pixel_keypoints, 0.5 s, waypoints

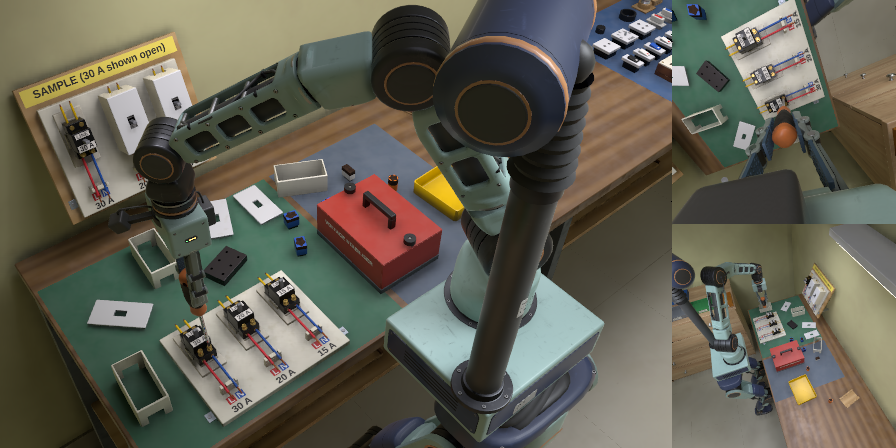R -228 98 1165, 0 70 72, 51 62 -60, 32. Base. Camera 1920, 1 -70 -71

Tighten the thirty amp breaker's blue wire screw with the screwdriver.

R345510495353582487360593505 B500500500
